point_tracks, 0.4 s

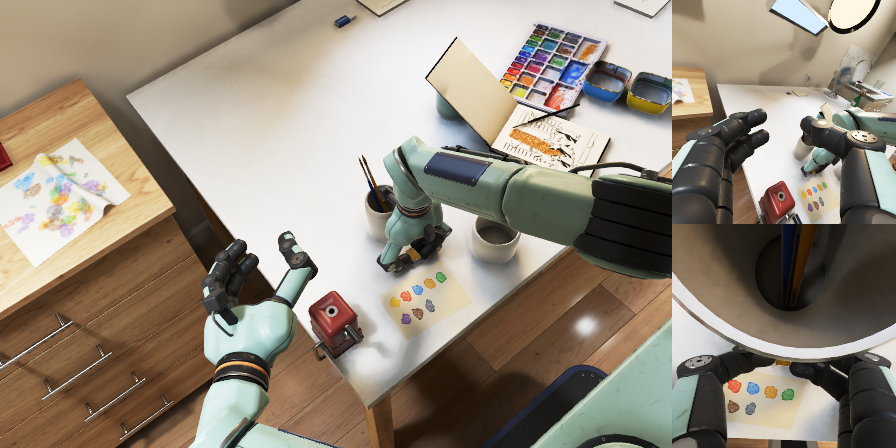R 153 64 1105, 11 54 83, 80 -55 25, 16, tips 0 -20 158, 15 19 160, -15 18 160. L -96 38 743, 3 -67 74, 90 -31 -32, 42, tips 0 33 176, 15 -31 178, -15 -31 178. Camera 975, -10 -54 -83
0: (412.7, 222.2, 1.005)
1: (405.1, 260.1, 1.101)
2: (418.9, 249.9, 1.110)
3: (0.000, -0.020, 0.158)
4: (0.015, 0.019, 0.160)
5: (-0.015, 0.018, 0.160)
10: (250.4, 324.3, 0.654)
11: (283.6, 244.9, 0.733)
12: (243.8, 258.4, 0.753)
13: (0.000, 0.033, 0.176)
14: (0.015, -0.031, 0.178)
15: (-0.015, -0.031, 0.178)

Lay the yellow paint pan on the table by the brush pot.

0: (413.1, 221.4, 1.003)
1: (404.8, 259.9, 1.098)
2: (419.9, 248.8, 1.108)
3: (0.000, -0.021, 0.158)
4: (0.015, 0.021, 0.160)
5: (-0.015, 0.020, 0.160)
10: (250.6, 324.2, 0.654)
11: (283.8, 244.8, 0.733)
12: (243.9, 258.3, 0.753)
13: (0.000, 0.034, 0.177)
14: (0.015, -0.032, 0.178)
15: (-0.015, -0.032, 0.178)
